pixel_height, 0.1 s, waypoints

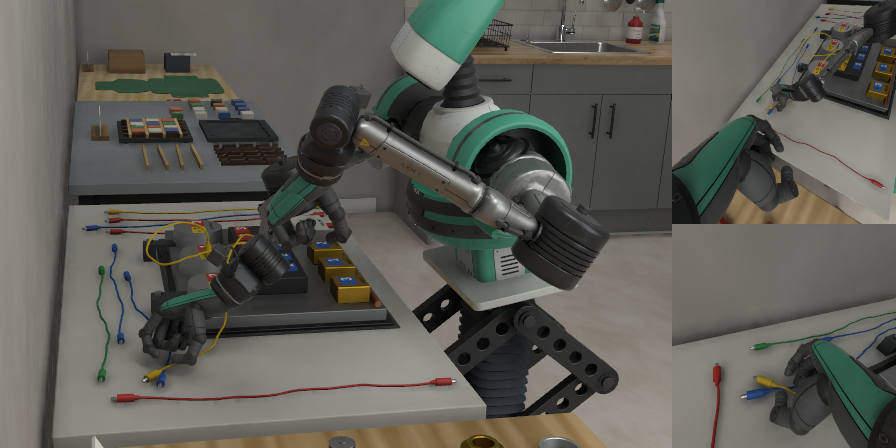R -238 664 1433, -25 85 -47, -88 0 47, 12, tips 17 28 107, 17 66 107, 6 44 74, -10 41 68, -21 39 60. L -4 421 1291, 37 90 22, 86 -25 -44, 11, tips 17 -28 107, 18 -66 108, 6 -43 74, -10 -40 66, -21 -39 59. Base. Camera 680, 1 29 96, 100 -4 0

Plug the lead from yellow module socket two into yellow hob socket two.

R165361017500499500501t500500500i500500500m500500500r500499499l500500500 L320246259500500500501t500500501i500500500m500500500r500500500l500500500 B500500500
